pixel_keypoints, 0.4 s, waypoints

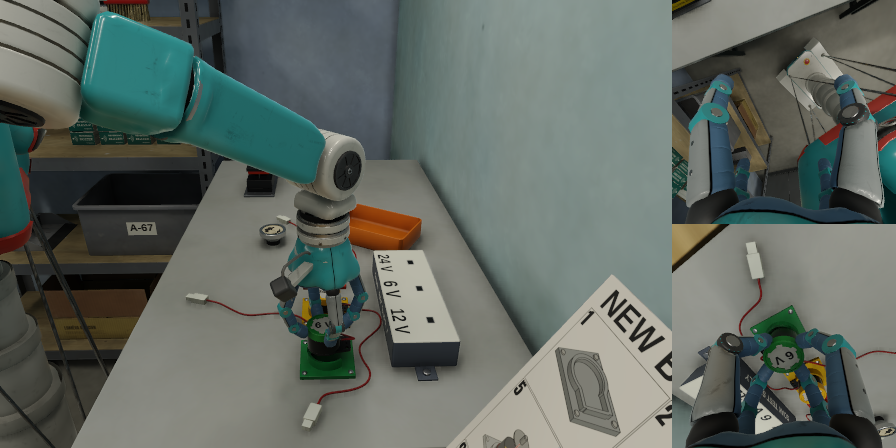R -15 126 609, -1 89 45, -32 -43 85, 37, tips 0 -26 122, 25 0 122, 0 25 123, -25 0 122. L -433 -242 912, -1 90 44, 49 39 -78, 126, tips 0 73 123, 73 0 123, 0 -73 123, -73 0 123. Base. Camera 441, 1 -90 -44

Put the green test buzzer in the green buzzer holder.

R487529506494669518484638497t500523488i468499481m500468482r532499481 L257204500 B500500500
